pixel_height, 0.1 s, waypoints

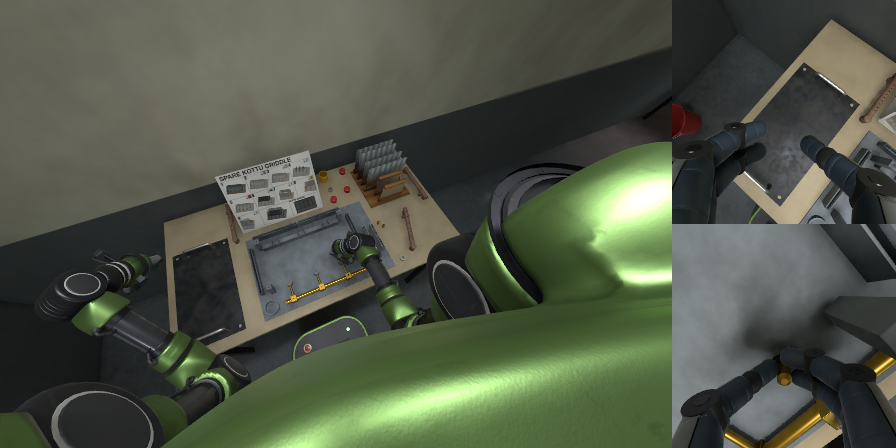R 28 961 347, 1 100 0, 95 -1 -32, 6, tips 0 -14 144, 12 6 142, -12 13 146. L -555 647 187, -40 90 18, 53 7 85, 30, tips 0 24 146, 12 -23 147, -12 -23 147. Base. Camera 1003, 0 88 48, 100 0 0

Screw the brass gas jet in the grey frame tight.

R340258043501410489499t500503500i500500500m500500500 L146273356500500500501t500500500i500500499m500500499 B500500500
